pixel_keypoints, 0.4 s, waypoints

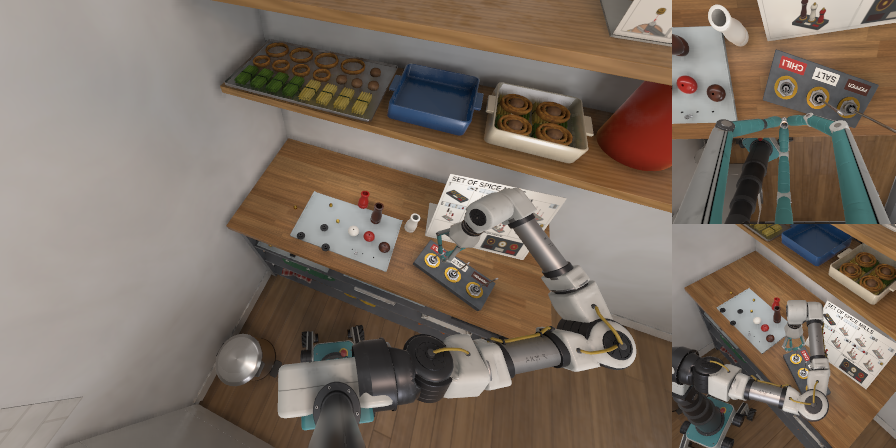R 386 108 871, 0 48 88, 59 71 -39, 8, tips 0 -11 199, 10 6 199, -8 4 199. Base. Camera 1010, -1 -48 -87

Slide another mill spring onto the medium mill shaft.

R653528457633547460637553464t500506498i490494496m510495496 B500500500
